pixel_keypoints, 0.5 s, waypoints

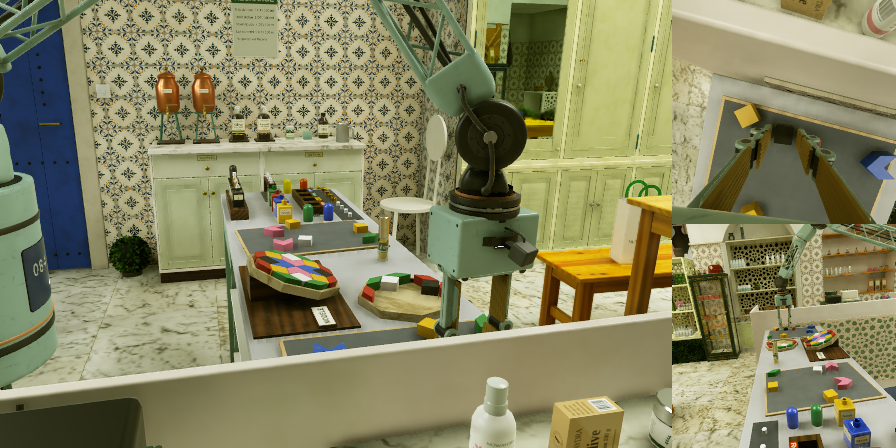R 191 211 762, -1 96 27, -94 8 -33, 49. Camera 1204, 1 -96 -27

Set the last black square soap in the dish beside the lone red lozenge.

R638604500640717491623722509
